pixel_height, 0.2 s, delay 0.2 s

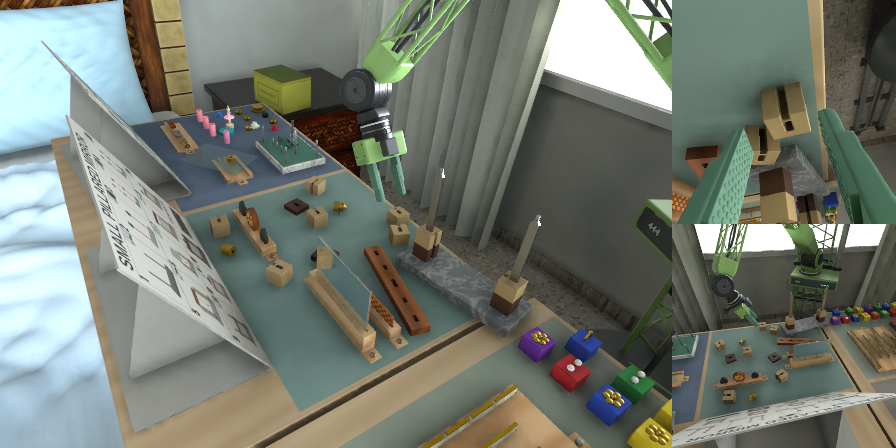R 149 530 834, 29 86 -42, 83 0 56, 49. Base. Camera 585, 3 59 81, 100 -4 0

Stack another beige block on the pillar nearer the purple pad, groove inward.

R394209028500501500500 B500500500
